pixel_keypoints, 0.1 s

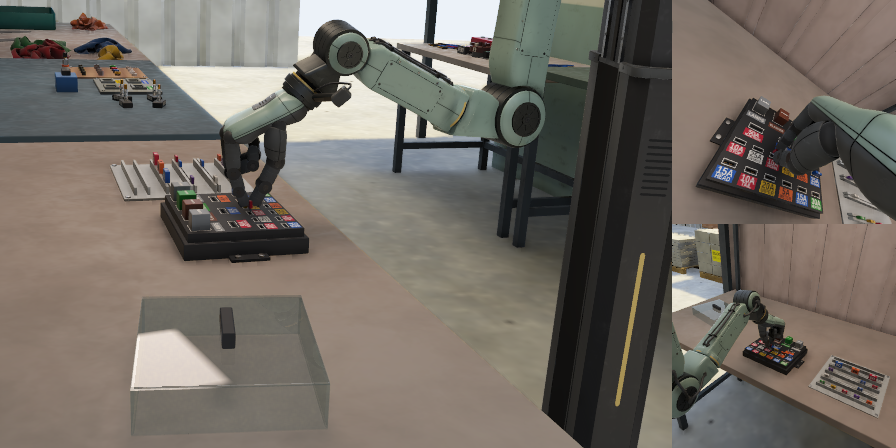R -132 -44 1315, -10 95 30, -98 -4 -20, 0, tips 20 46 148, 23 64 150, 8 54 76, -13 52 67. Base. Camera 1269, 6 -95 -29

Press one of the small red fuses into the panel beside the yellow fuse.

R421342502420457501407456502t502514495i502485494m500500500r500500500 B500500500
